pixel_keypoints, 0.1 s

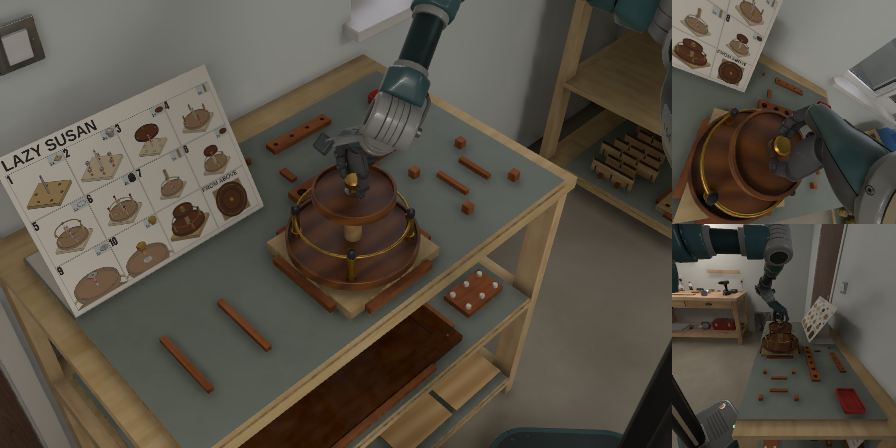R 32 -75 1311, 1 71 70, -37 -65 67, 42, tips 15 18 125, 23 75 126, 6 75 125, -10 40 66, -21 39 60. Base. Camera 1066, 0 -71 -70

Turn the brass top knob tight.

R519351500533446504504421496t500500500i500500500m500500500l500500500
